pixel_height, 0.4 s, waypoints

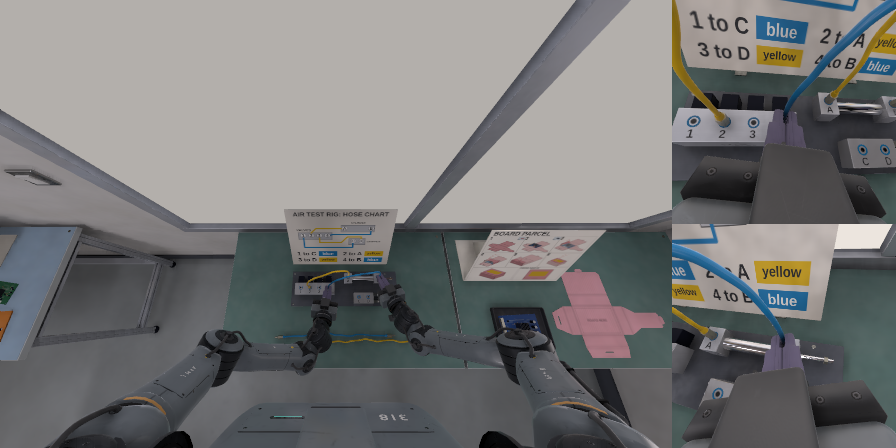R 188 965 127, -26 59 76, 94 0 33, 5. L -33 962 80, 11 60 80, 99 0 -14, 5. Base. Head 0 69. Camera 1045, 0 93 36, 100 0 0

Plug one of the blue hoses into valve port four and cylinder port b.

R379278081499500500519 L327289085499500500519 B500500500 E500500
